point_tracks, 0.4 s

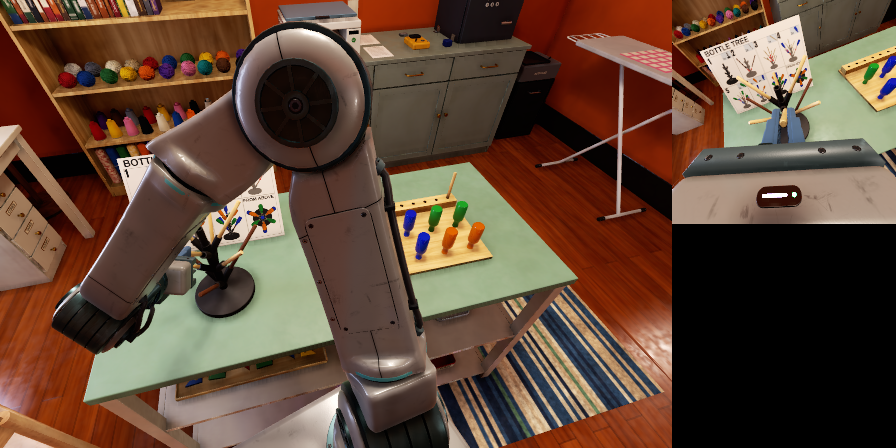R -285 53 605, -4 -24 97, 99 10 6, 9. Base. Head -28 46. Camera 788, 0 -70 -71
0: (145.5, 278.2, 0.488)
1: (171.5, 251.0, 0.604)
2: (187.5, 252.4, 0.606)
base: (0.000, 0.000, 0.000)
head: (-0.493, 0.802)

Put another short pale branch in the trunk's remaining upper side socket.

0: (142.0, 281.6, 0.492)
1: (171.0, 253.9, 0.608)
2: (182.2, 255.0, 0.609)
